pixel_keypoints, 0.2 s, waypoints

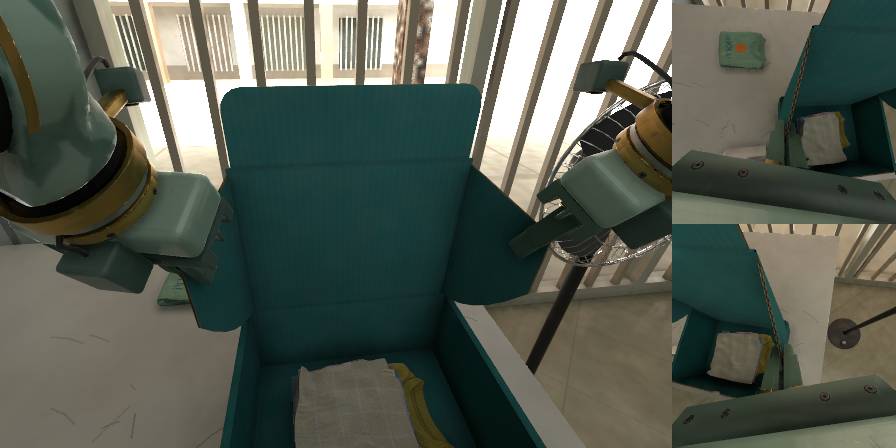R 200 19 326, -24 51 83, 87 -25 41, 2. L -128 42 290, 6 48 87, 99 8 -12, 2. Base. Head -8 30. Camera 445, 0 -87 -50

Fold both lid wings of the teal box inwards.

R804417491679531503691524495 L296461509381567510362566504 B500500500
